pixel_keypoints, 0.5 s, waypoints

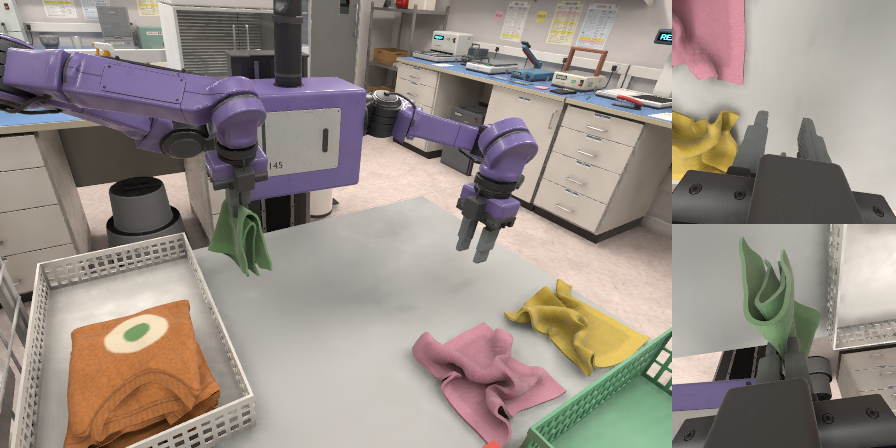R -186 -32 727, -16 69 70, -87 24 -44, 9. L 264 50 742, -11 87 48, -49 -47 73, 34. Base. Camera 1319, 5 -86 -51

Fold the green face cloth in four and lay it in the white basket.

R357428496373497499362502504 L653453500
